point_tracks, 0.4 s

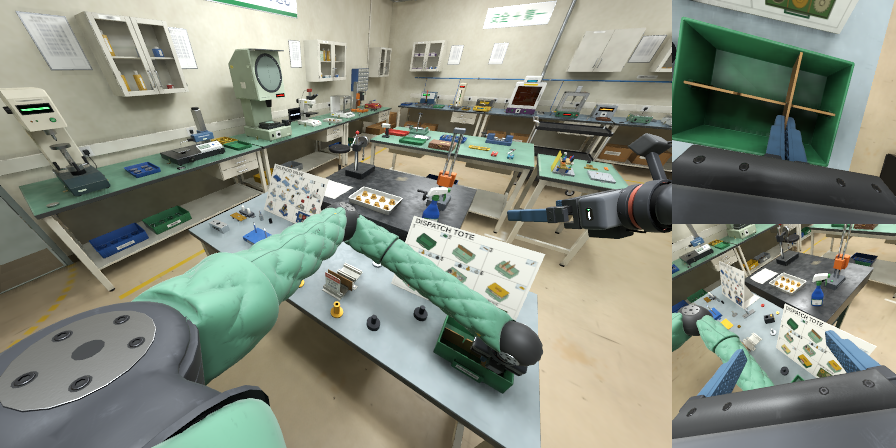R 400 -27 438, -19 -3 98, 97 -18 18, 110. L 440 393 654, 19 63 76, 81 34 -48, 2. Base. Camera 758, -1 -82 -57
0: (630.6, 206.2, 0.320)
1: (512.2, 214.9, 0.426)
2: (565.5, 203.6, 0.450)
10: (500.6, 349.6, 0.563)
11: (489.8, 360.1, 0.649)
12: (481.3, 355.4, 0.659)
base: (0.000, 0.000, 0.000)

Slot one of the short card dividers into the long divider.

0: (630.7, 206.3, 0.320)
1: (512.2, 215.0, 0.426)
2: (565.6, 203.6, 0.450)
10: (499.6, 351.4, 0.567)
11: (488.7, 361.4, 0.653)
12: (480.9, 357.1, 0.663)
